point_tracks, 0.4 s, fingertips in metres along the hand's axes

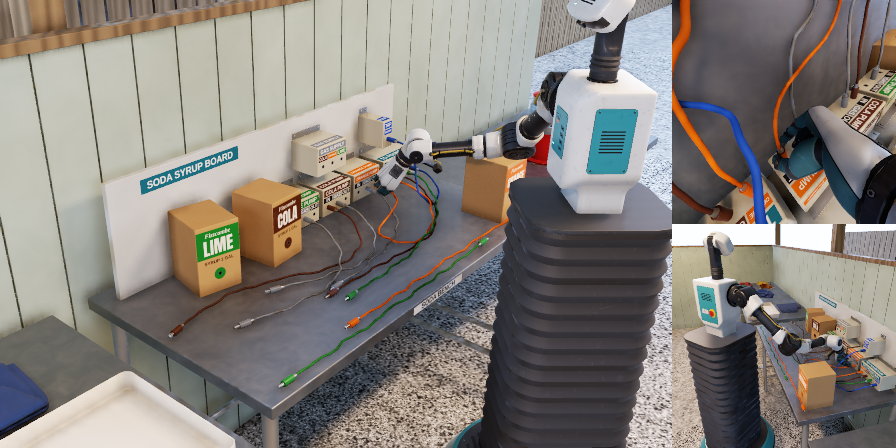R 166 -122 2501, -25 23 94, -54 77 -34, 11, tips 15 29 124, 15 66 126, 6 43 75, -10 40 66, -21 39 59. Base. Camera 1053, 1 -90 -44
0: (396.2, 176.1, 2.388)
1: (386.9, 183.2, 2.506)
2: (382.0, 190.1, 2.495)
3 thumb: (0.015, 0.029, 0.124)
4 index: (0.015, 0.066, 0.126)
5 middle: (0.006, 0.043, 0.075)
6 ring: (-0.010, 0.040, 0.066)
7 little: (-0.021, 0.039, 0.059)
base: (0.000, 0.000, 0.000)

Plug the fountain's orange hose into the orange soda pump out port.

0: (396.4, 176.5, 2.388)
1: (386.3, 184.6, 2.504)
2: (382.9, 189.5, 2.497)
3 thumb: (0.015, 0.035, 0.124)
4 index: (0.016, 0.057, 0.126)
5 middle: (0.006, 0.044, 0.074)
7 little: (-0.021, 0.040, 0.059)
